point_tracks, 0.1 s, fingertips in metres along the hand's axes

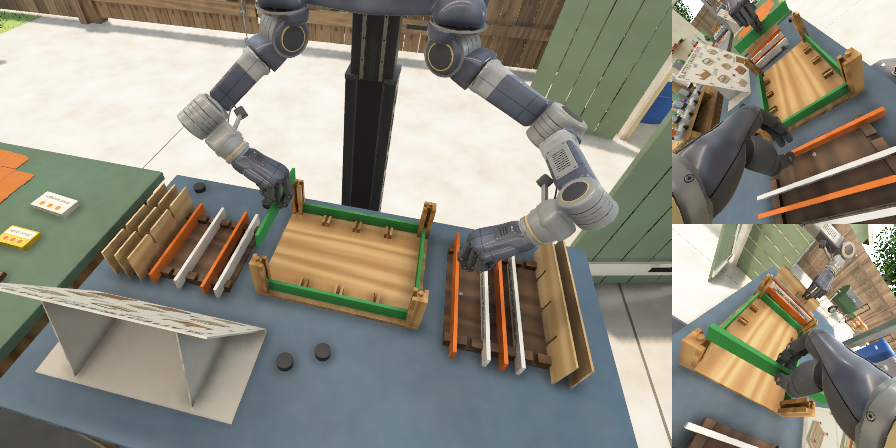R -135 -53 842, 7 74 67, 97 11 -23, 3, tips 15 38 123, 24 56 125, 6 57 125, -10 43 56, -22 41 51. L 299 85 776, -1 69 73, 99 12 -10, 14, tips 15 -33 124, 24 -61 125, 6 -61 125, -10 -40 66, -21 -39 59. Base. Camera 749, 1 -68 -73
0: (265.7, 154.3, 0.762)
1: (271.4, 199.3, 0.845)
2: (280.7, 200.3, 0.840)
3 thumb: (0.015, 0.038, 0.123)
4 index: (0.024, 0.056, 0.125)
5 middle: (0.006, 0.057, 0.125)
6 ring: (-0.010, 0.043, 0.056)
7 little: (-0.022, 0.041, 0.051)
10: (495.6, 224.5, 0.689)
11: (485.3, 264.7, 0.774)
12: (468.9, 262.6, 0.778)
13 thumb: (0.015, -0.033, 0.124)
14 index: (0.024, -0.061, 0.125)
15 middle: (0.006, -0.061, 0.125)
16 ring: (-0.010, -0.040, 0.066)
17 little: (-0.021, -0.039, 0.059)
base: (0.000, 0.000, 0.000)

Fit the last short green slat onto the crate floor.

0: (265.6, 154.2, 0.762)
1: (271.8, 199.3, 0.845)
2: (280.0, 200.1, 0.840)
3 thumb: (0.017, 0.056, 0.117)
4 index: (0.022, 0.048, 0.122)
5 middle: (0.006, 0.049, 0.121)
6 ring: (-0.011, 0.043, 0.055)
7 little: (-0.021, 0.041, 0.051)
10: (504.2, 232.6, 0.705)
11: (493.9, 271.4, 0.789)
12: (477.5, 268.4, 0.795)
13 thumb: (0.015, -0.032, 0.124)
14 index: (0.024, -0.061, 0.126)
17 little: (-0.021, -0.040, 0.059)
